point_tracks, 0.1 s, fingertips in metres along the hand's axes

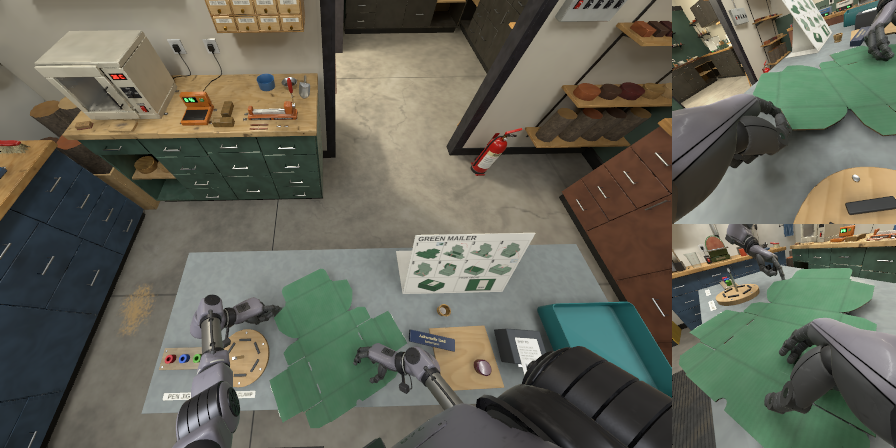R 103 520 798, -47 77 43, -67 -63 40, 57, tips 15 9 124, 24 84 125, 5 79 125, -11 40 66, -27 37 60. L -271 366 869, 31 59 75, -72 65 -22, 0, tips 33 -78 95, 26 -108 122, 5 -40 64, -11 -38 58, -27 -36 54. Base. Camera 973, 0 -46 -89
0: (382.7, 351.3, 0.746)
1: (371.8, 378.8, 0.783)
2: (356.2, 359.4, 0.814)
3 thumb: (0.015, 0.009, 0.124)
4 index: (0.024, 0.084, 0.125)
5 middle: (0.005, 0.079, 0.125)
6 ring: (-0.011, 0.040, 0.066)
7 little: (-0.027, 0.037, 0.060)
10: (246.6, 307.9, 0.779)
11: (263.1, 319.3, 0.867)
12: (267.2, 315.4, 0.871)
13 thumb: (0.033, -0.078, 0.095)
14 index: (0.026, -0.108, 0.122)
15 middle: (0.005, -0.040, 0.064)
16 ring: (-0.011, -0.038, 0.058)
17 little: (-0.027, -0.036, 0.054)
base: (0.000, 0.000, 0.000)

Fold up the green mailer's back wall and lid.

0: (382.7, 351.9, 0.752)
1: (373.3, 380.7, 0.785)
2: (356.1, 359.4, 0.821)
5 middle: (0.005, 0.095, 0.128)
10: (244.5, 310.4, 0.765)
11: (264.6, 323.6, 0.843)
12: (268.6, 319.3, 0.847)
13 thumb: (0.033, -0.078, 0.094)
14 index: (0.027, -0.114, 0.120)
